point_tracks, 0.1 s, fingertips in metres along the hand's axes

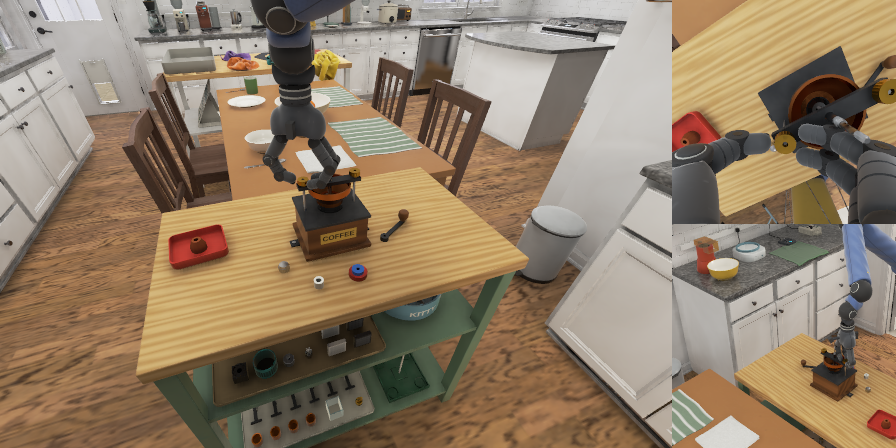R -75 -91 690, 0 79 61, 97 14 -18, 30, tips 0 -26 158, 15 26 160, -15 26 160. Base. Head -3 38. Camera 526, 0 -79 -62
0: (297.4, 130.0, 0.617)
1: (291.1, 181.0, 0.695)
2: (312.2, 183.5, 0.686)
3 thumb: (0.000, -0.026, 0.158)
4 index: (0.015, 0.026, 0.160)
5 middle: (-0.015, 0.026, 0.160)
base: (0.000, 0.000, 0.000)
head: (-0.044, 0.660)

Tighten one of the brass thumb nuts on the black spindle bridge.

0: (297.5, 130.0, 0.617)
1: (295.4, 181.4, 0.693)
2: (307.8, 182.9, 0.688)
3 thumb: (0.000, -0.017, 0.158)
4 index: (0.015, 0.014, 0.160)
5 middle: (-0.015, 0.014, 0.160)
head: (-0.041, 0.661)
